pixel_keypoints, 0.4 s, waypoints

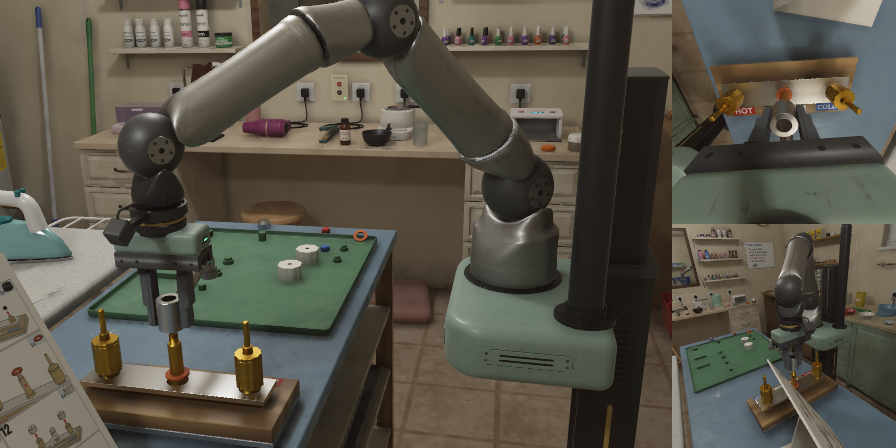R -213 118 912, 3 95 32, -98 -4 20, 34. Base. Camera 538, -3 -95 -32

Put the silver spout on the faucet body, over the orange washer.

R326522506352653508322649506 B500500500
